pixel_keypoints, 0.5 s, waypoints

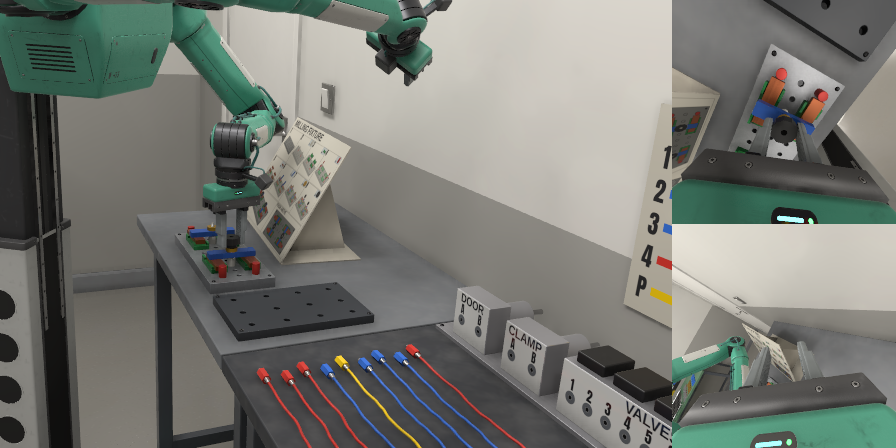R 115 -281 1300, 8 22 97, 74 64 -20, 40. L -218 32 1478, -6 95 30, -75 15 -64, 34. Base. Camera 549, 6 -96 -29

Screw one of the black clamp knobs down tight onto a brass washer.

R562225499 L396440500386520517405525483 B500500500
